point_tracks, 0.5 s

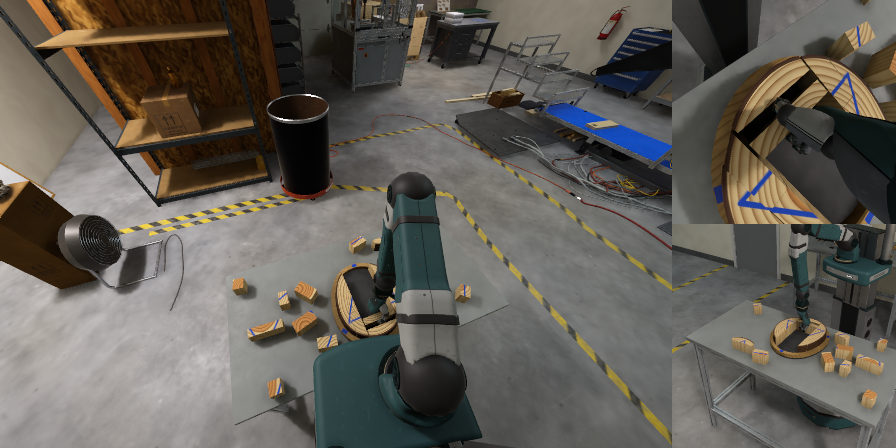R 201 335 939, 54 32 77, -72 65 23, 0, tips 61 86 76, 23 52 76, 5 52 79. Base. Camera 976, 0 -65 -76
0: (371.7, 303.3, 0.846)
1: (385.9, 303.4, 0.936)
2: (382.2, 306.2, 0.941)
3: (0.061, 0.086, 0.076)
4: (0.023, 0.052, 0.076)
5: (0.005, 0.052, 0.079)
base: (0.000, 0.000, 0.000)

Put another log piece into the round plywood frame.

0: (371.7, 303.3, 0.846)
1: (385.9, 303.5, 0.936)
2: (382.2, 306.2, 0.941)
3: (0.072, 0.081, 0.078)
4: (0.022, 0.053, 0.077)
5: (0.005, 0.053, 0.080)
